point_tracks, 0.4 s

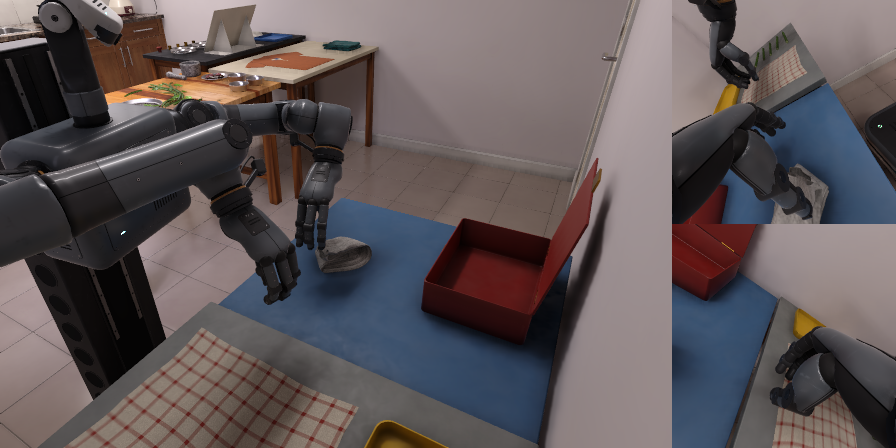R -99 96 708, 1 85 53, 75 34 -57, 21, tips 17 28 123, 25 65 125, 6 65 124, -14 65 121. L -46 6 919, 2 86 52, 27 -50 82, 96, tips 17 13 122, 29 -106 123, 6 -107 124, -18 -107 121. Base. Camera 589, -2 -85 -53
0: (267.1, 219.2, 0.644)
1: (266.0, 276.9, 0.719)
2: (282.7, 287.4, 0.696)
3: (0.017, 0.028, 0.123)
4: (0.025, 0.065, 0.125)
5: (0.006, 0.065, 0.124)
6: (-0.014, 0.065, 0.121)
10: (310.6, 173.9, 0.857)
11: (321.3, 212.5, 0.967)
12: (304.4, 240.4, 0.871)
13: (0.017, 0.013, 0.122)
14: (0.029, -0.106, 0.123)
15: (0.006, -0.107, 0.124)
16: (-0.018, -0.107, 0.121)
base: (0.000, 0.000, 0.000)

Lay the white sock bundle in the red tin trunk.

0: (267.1, 219.2, 0.644)
1: (265.9, 276.9, 0.719)
2: (282.8, 287.5, 0.696)
4: (0.025, 0.066, 0.125)
10: (319.8, 175.6, 0.867)
11: (322.0, 213.5, 0.978)
12: (322.5, 241.8, 0.879)
13: (0.017, 0.014, 0.121)
